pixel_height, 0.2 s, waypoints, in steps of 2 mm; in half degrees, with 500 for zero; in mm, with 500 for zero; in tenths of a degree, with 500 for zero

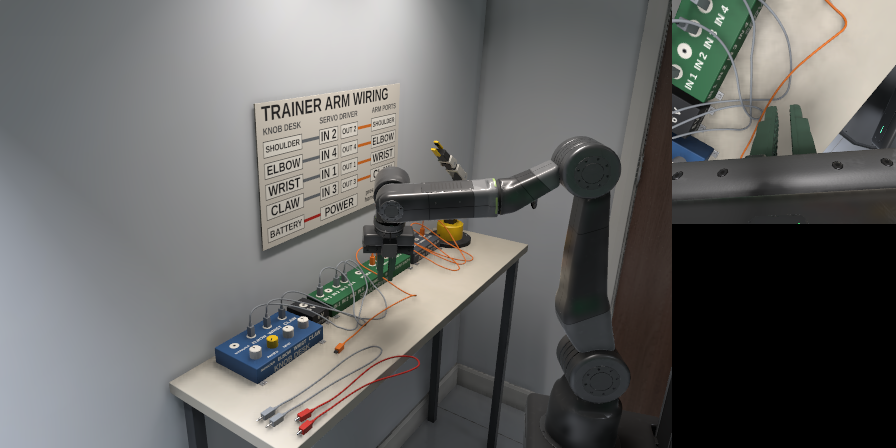R 111 526 1114, -2 98 19, 100 2 1, 12. Base. Camera 1463, 0 34 94, 100 1 0

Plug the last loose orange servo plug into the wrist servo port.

R374284462489515495500 B500500500
